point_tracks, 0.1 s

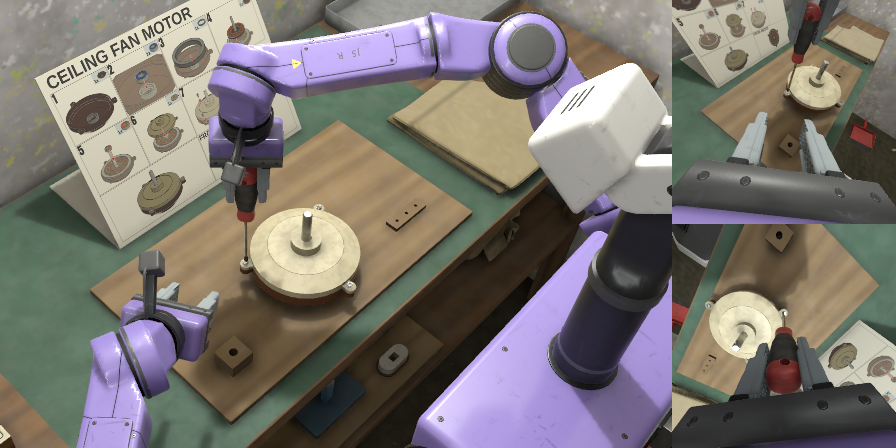R -125 -47 1196, -8 62 78, -99 1 -11, 33. L -183 97 1087, 15 -24 96, 97 21 -10, 42. Base. Camera 1924, 8 -65 -75
0: (245.2, 128.8, 1.101)
1: (264.4, 189.2, 1.198)
2: (226.1, 189.2, 1.193)
10: (158.3, 333.5, 0.972)
11: (214.1, 304.7, 1.084)
12: (167.6, 294.0, 1.090)
base: (0.000, 0.000, 0.000)

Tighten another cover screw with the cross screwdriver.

0: (244.0, 131.7, 1.105)
1: (252.1, 192.8, 1.199)
2: (238.0, 190.6, 1.200)
